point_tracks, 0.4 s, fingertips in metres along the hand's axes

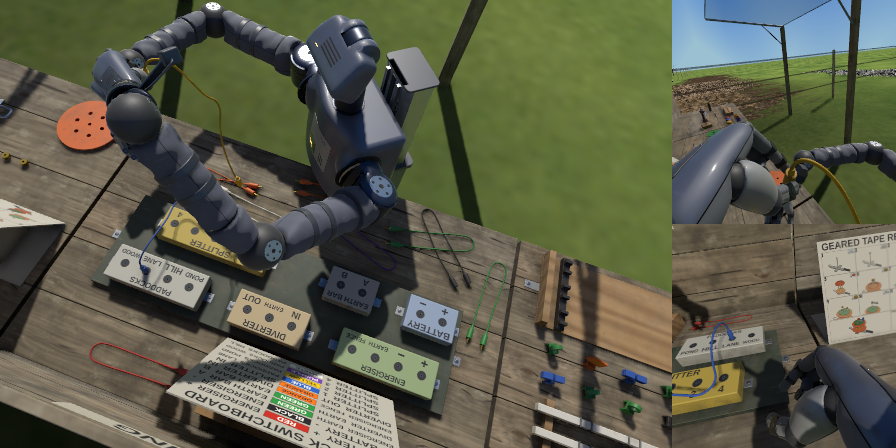R -509 -190 1079, 41 76 51, -71 61 -35, 17, tips 15 25 124, 15 69 125, 6 44 74, -10 40 66, -21 38 59. L -362 -279 756, 0 -25 97, 76 63 16, 3, tips 16 -34 124, 16 -59 126, 7 -45 63, -10 -43 56, -22 -42 50. Base. Camera 1081, 9 -43 -90
0: (113.5, 111.4, 1.018)
1: (150.2, 148.1, 1.085)
2: (138.3, 155.6, 1.073)
3 thumb: (0.015, 0.025, 0.124)
4 index: (0.015, 0.069, 0.125)
5 middle: (0.006, 0.044, 0.074)
6 ring: (-0.010, 0.040, 0.066)
7 little: (-0.021, 0.038, 0.059)
10: (106.2, 66.3, 0.640)
11: (146.6, 78.3, 0.758)
12: (136.3, 69.9, 0.754)
13 thumb: (0.016, -0.034, 0.124)
14 index: (0.016, -0.059, 0.126)
15 middle: (0.007, -0.045, 0.063)
16 ring: (-0.010, -0.043, 0.056)
17 little: (-0.022, -0.042, 0.050)
base: (0.000, 0.000, 0.000)

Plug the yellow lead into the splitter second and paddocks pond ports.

0: (129.2, 104.2, 1.051)
1: (162.8, 141.3, 1.116)
2: (150.9, 148.1, 1.104)
7 little: (-0.021, 0.039, 0.059)
10: (78.9, 90.7, 0.628)
11: (125.2, 93.7, 0.743)
12: (114.6, 88.6, 0.741)
13 thumb: (0.017, -0.046, 0.121)
14 index: (0.018, -0.047, 0.123)
16 ring: (-0.010, -0.042, 0.056)
17 little: (-0.021, -0.042, 0.051)
